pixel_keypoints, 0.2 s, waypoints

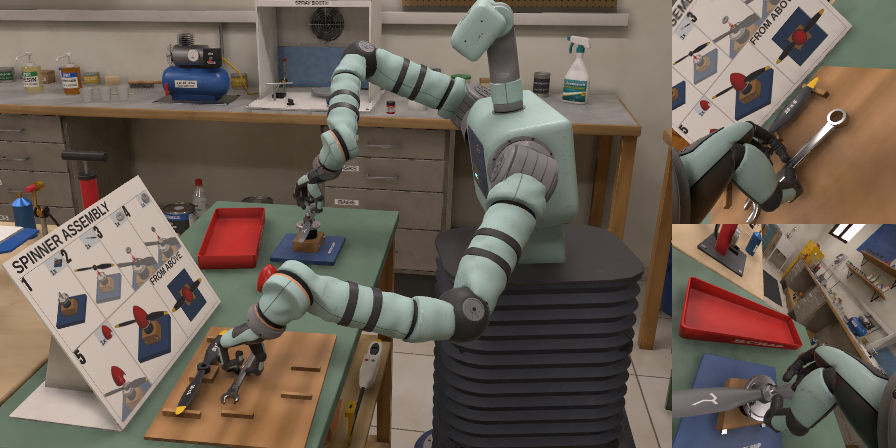R -62 -28 1674, 1 93 37, -66 -27 70, 12, tips 15 22 91, 15 57 91, 5 36 62. L -159 254 1210, 0 93 37, 98 7 -18, 4, tips 16 -26 91, 17 -47 93, 5 -38 53. Base. Camera 683, -1 -93 -36

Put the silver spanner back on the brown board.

R470406500476484497468477502t500500500i500500500m500500500 L401631500410727501400725500t500490495i500508496m500500500 B500500500
